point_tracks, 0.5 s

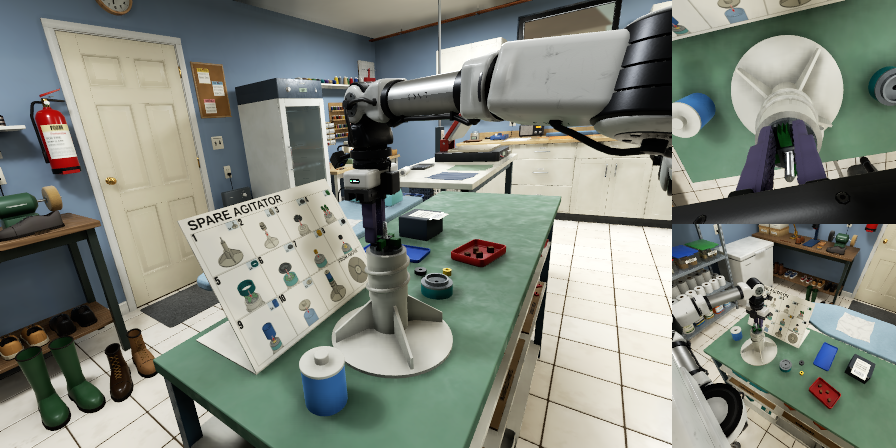R 71 18 602, 8 95 29, 57 -28 77, 18. Base. Camera 403, -9 -95 -29
0: (370.6, 166.5, 0.568)
1: (368.8, 236.1, 0.588)
2: (378.9, 229.8, 0.617)
base: (0.000, 0.000, 0.000)

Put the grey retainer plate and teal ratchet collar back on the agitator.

0: (370.4, 153.8, 0.563)
1: (368.1, 224.7, 0.581)
2: (379.1, 218.4, 0.613)
